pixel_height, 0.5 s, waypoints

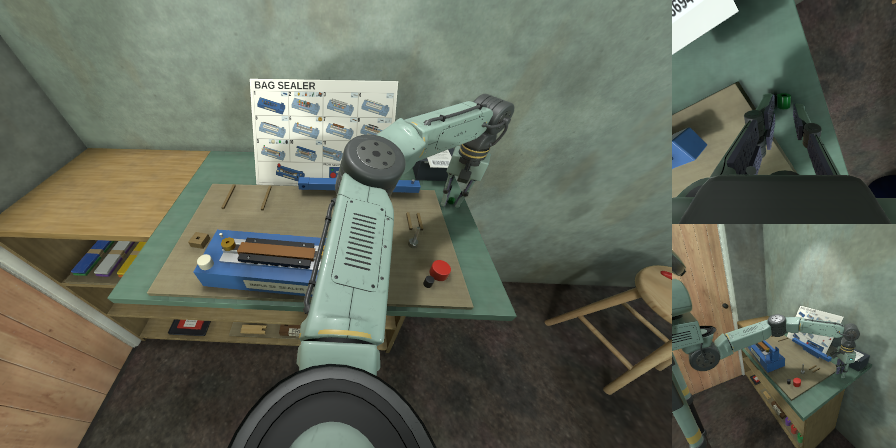R 335 494 566, 0 100 0, 89 0 -46, 24. Base. Camera 519, 0 73 69, 100 0 0

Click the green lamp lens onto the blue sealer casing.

R451198024500500500486 B500500500
